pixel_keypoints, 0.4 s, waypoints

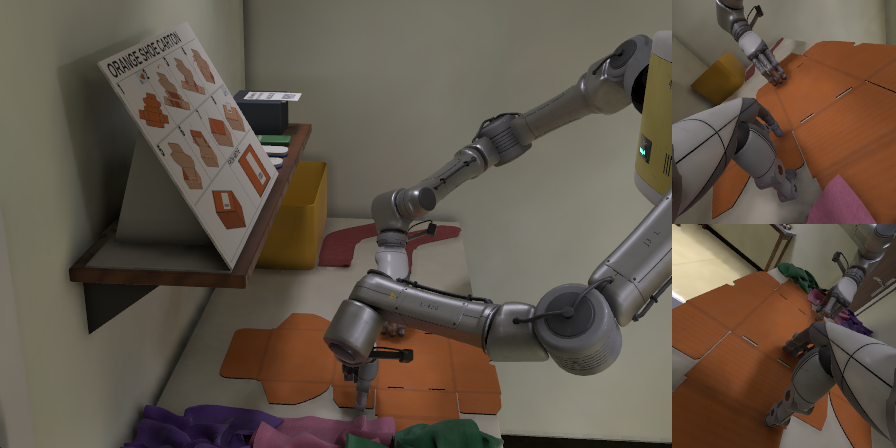R 129 197 1702, -1 94 35, -8 35 -93, 99, tips 9 -6 133, 25 109 136, 6 109 135, -11 109 131. L 50 305 1441, 0 90 44, -7 44 -89, 37, tips 13 -14 126, 16 -87 127, 7 -47 80, -10 -44 71. Base. Camera 803, 1 -94 -35

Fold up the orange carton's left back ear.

R562560500560620498560656502t500500500i500500500m500500500r500500500 L528665510526760512527733509t500499500m500500500r500500500 B500500500
